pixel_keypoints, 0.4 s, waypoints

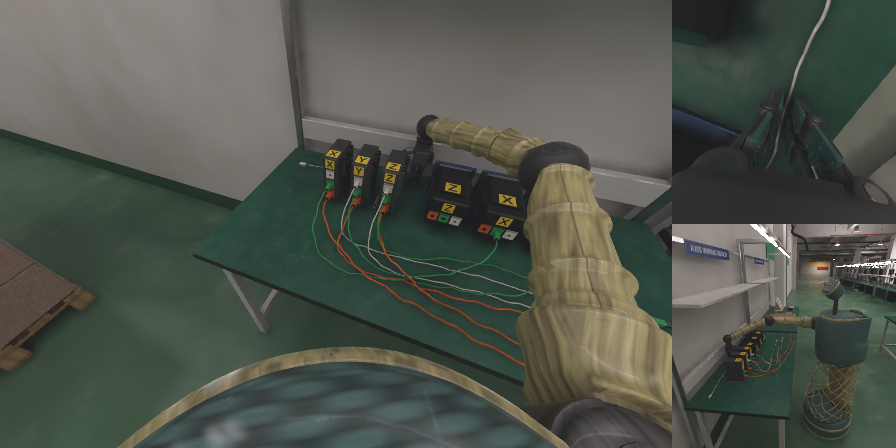R 343 -196 1074, -1 72 69, 23 -67 70, 14. Base. Head -8 47. Camera 673, 0 -68 -73

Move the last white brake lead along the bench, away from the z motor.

R583396503 B500500500
